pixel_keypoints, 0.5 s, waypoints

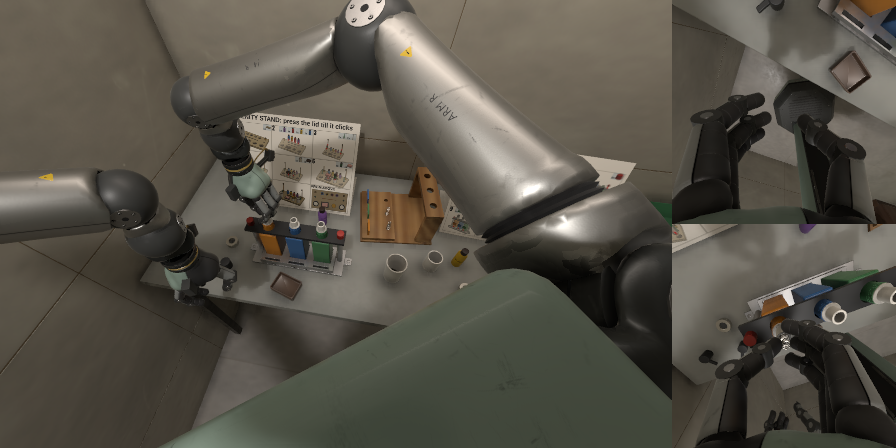R -185 -32 675, 11 60 79, 90 28 -33, 7, tips 0 -11 144, 23 6 145, 0 14 146, -23 7 145. L -273 144 593, -1 57 82, 97 -18 13, 30, tips 0 25 145, 23 -30 147, 0 -22 147, -23 -30 146. Base. Head -26 55. Camera 743, 0 -57 -82

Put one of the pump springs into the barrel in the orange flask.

R409428500422477502432483498t500499500i500500500m500501500r500501500 L355559499390590500365598499t500500499i500500500m500499500r500500500 B500500501
